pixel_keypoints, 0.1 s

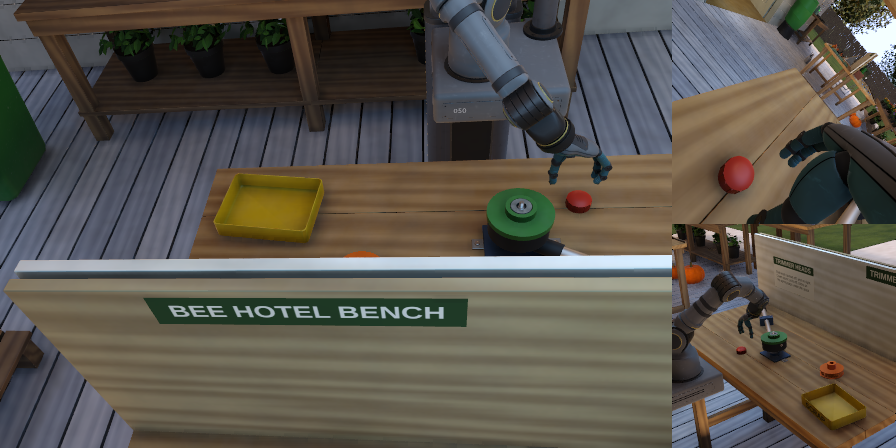R 439 -86 1109, 13 66 74, 99 -9 -10, 63, tips 12 2 105, 18 77 105, 3 77 105. Base. Camera 918, -13 -66 -74

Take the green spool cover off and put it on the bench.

R727349461692421475744435453t500500500i500500500m500500500 B500500500
